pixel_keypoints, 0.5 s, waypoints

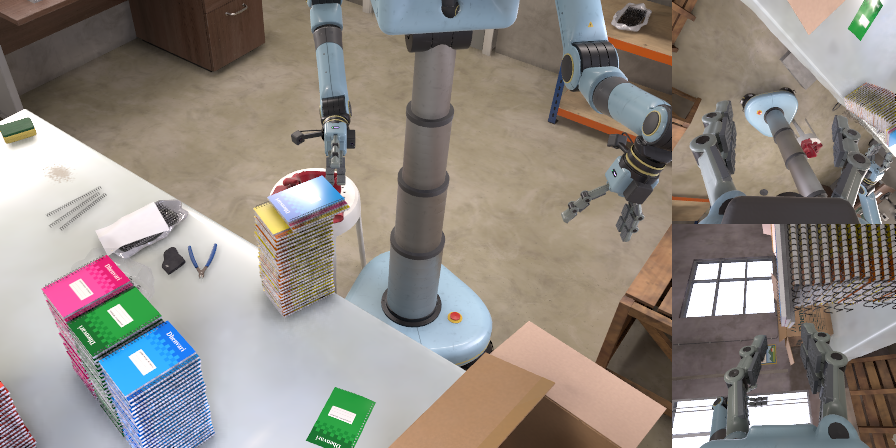R -1 -114 1599, 0 72 -69, 1 69 72, 39. L 473 4 1305, -31 69 65, -95 -22 -22, 98. Camera 2036, -1 -73 -68

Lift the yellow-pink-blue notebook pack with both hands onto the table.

R501390484499426481500460487 L758457545687486535725526545
